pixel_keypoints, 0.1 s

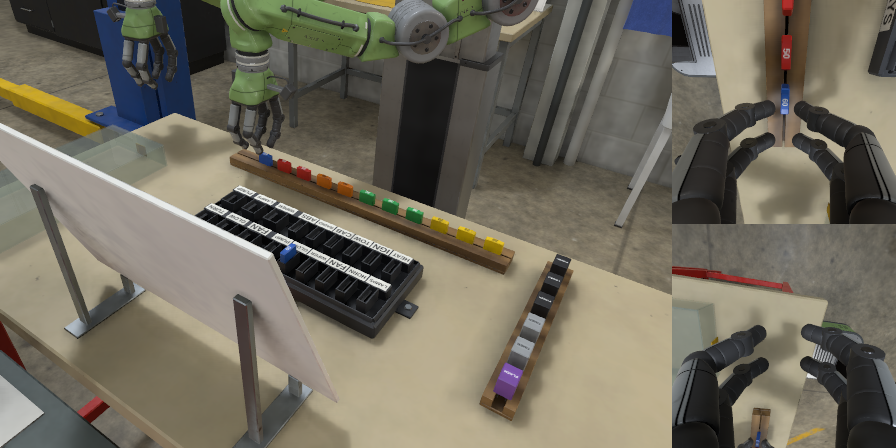R -398 -321 1107, -3 80 59, 39 -54 75, 32, tips 18 -24 146, 18 24 146, -18 24 146, -18 -24 146. L -155 -162 998, -4 80 59, -55 48 -68, 17, tips 18 17 147, 18 -16 146, -18 -16 146, -18 17 146. Base. Camera 530, 4 -80 -59

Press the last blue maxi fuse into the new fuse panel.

R308196500310287498328274502t500500500i500500500m500500500r500500500 L419300508417391510427381506t500496500i500503500m500503500r500497500 B500500500
